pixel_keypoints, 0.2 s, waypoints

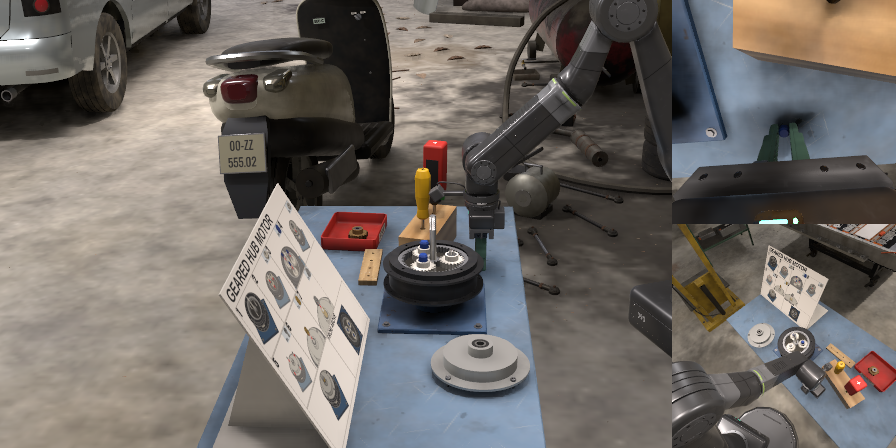R 288 76 1867, 5 92 38, 12 -38 92, 15. Base. Camera 806, -4 -92 -38

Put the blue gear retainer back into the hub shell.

R643466498642553501642546494 B500500500
